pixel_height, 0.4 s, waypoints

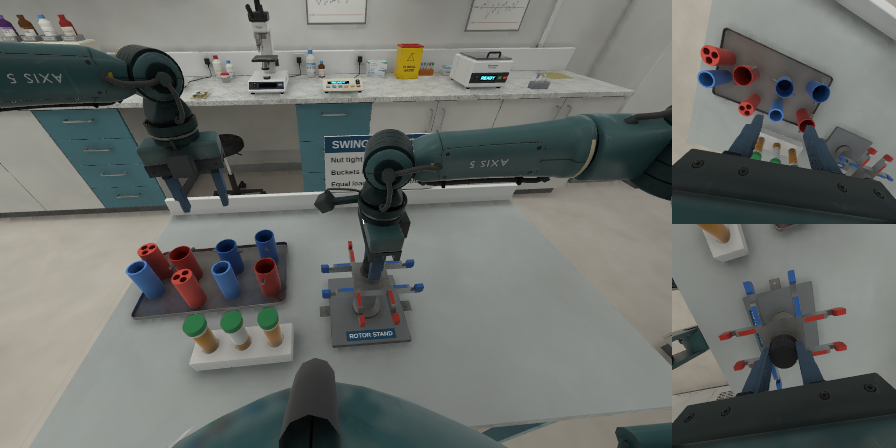R 66 364 295, 0 100 0, -9 0 100, 33. L -244 286 380, 0 100 0, 96 0 28, 57. Base. Camera 521, 0 67 74, 100 0 0

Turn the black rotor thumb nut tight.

R371263157500455500510 B500500500
